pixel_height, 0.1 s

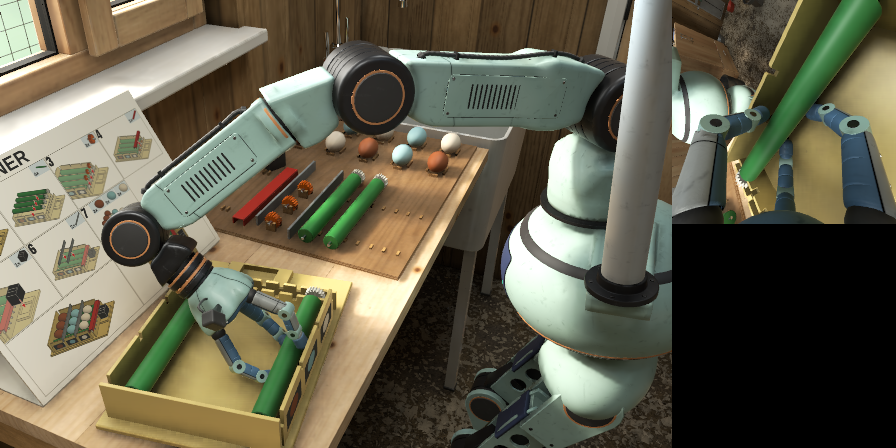R -66 608 621, 75 63 -19, -61 78 16, 49, tips 0 -27 146, 29 20 148, -29 20 148. Base. Camera 650, 0 55 84, 100 0 0

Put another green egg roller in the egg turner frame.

R286350041500500500510t500500500i507504501m493504501 B500500500
